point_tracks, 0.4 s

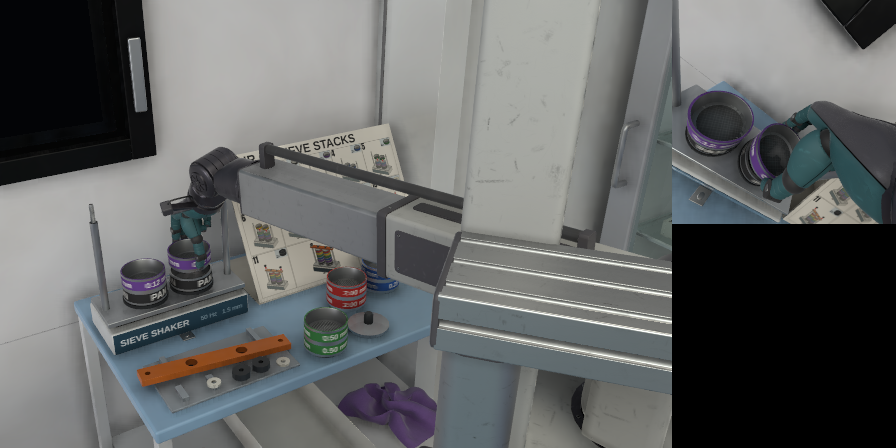R -278 52 1403, -2 89 45, -55 -39 74, 75, tips 15 2 122, 24 94 122, 6 90 123, -8 28 64, -17 31 57. Base. Camera 814, 2 -89 -45
0: (183.8, 192.9, 1.349)
1: (198.7, 261.2, 1.368)
2: (178.7, 240.3, 1.439)
3: (0.015, 0.002, 0.122)
4: (0.024, 0.094, 0.122)
5: (0.006, 0.090, 0.123)
6: (-0.008, 0.028, 0.064)
7: (-0.017, 0.031, 0.057)
base: (0.000, 0.000, 0.000)

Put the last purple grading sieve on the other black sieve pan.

0: (184.1, 195.8, 1.354)
1: (197.3, 262.1, 1.379)
2: (180.5, 244.5, 1.438)
3: (0.016, 0.023, 0.121)
4: (0.023, 0.085, 0.124)
5: (0.006, 0.081, 0.122)
6: (-0.009, 0.029, 0.063)
